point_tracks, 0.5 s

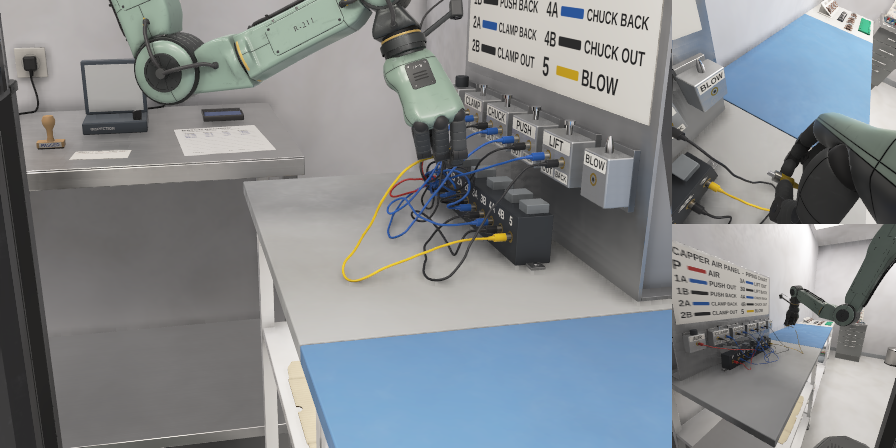R 162 -94 1201, 19 77 61, 24 56 -79, 0, tips 22 42 127, 25 66 130, 8 54 76, -14 51 67. Base. Camera 477, -1 -95 -32
0: (436.0, 87.6, 1.128)
1: (443.0, 155.5, 1.209)
2: (447.8, 162.3, 1.193)
3: (0.022, 0.042, 0.127)
4: (0.025, 0.066, 0.130)
5: (0.008, 0.054, 0.076)
6: (-0.014, 0.051, 0.067)
base: (0.000, 0.000, 0.000)

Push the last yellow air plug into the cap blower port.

0: (505.7, 101.8, 1.080)
1: (512.5, 171.3, 1.160)
2: (516.8, 178.9, 1.144)
3: (0.026, 0.062, 0.116)
4: (0.029, 0.048, 0.118)
6: (-0.014, 0.051, 0.068)
